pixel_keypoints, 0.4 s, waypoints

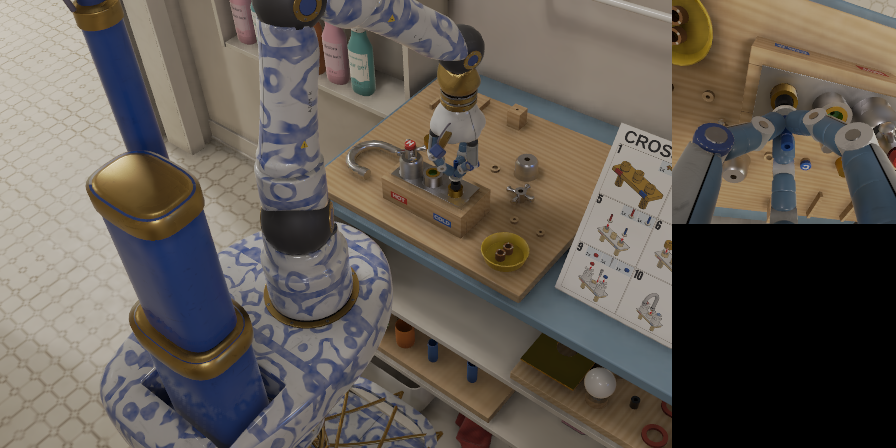R 213 -100 1372, 9 67 74, -54 -59 60, 4, tips 0 -8 146, 9 5 147, -10 6 146. Base. Camera 1799, -10 -71 -70

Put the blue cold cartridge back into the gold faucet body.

R620347507622428508615419506t500508496i489494494m511494494 B500500500
